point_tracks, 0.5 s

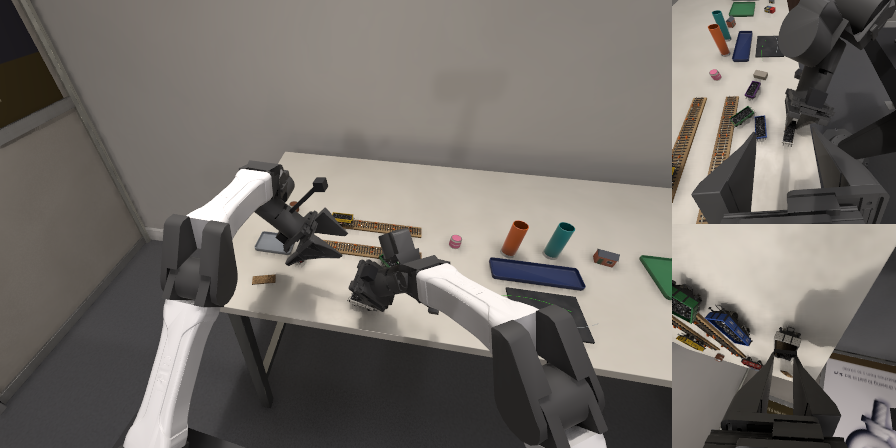R 81 179 811, -53 28 80, -37 77 -52, 26. L 9 41 747, 74 61 28, -18 58 -80, 75. Camera 714, 0 -75 -66
0: (402.8, 291.2, 0.715)
1: (371.5, 288.7, 0.823)
2: (365.4, 305.6, 0.800)
10: (297.2, 207.9, 0.714)
11: (335.2, 255.5, 0.710)
12: (342.5, 228.8, 0.785)

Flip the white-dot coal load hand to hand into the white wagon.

0: (403.0, 291.0, 0.714)
1: (372.6, 286.1, 0.826)
2: (364.5, 308.5, 0.794)
10: (297.2, 207.9, 0.714)
11: (335.2, 255.4, 0.710)
12: (342.5, 228.9, 0.785)
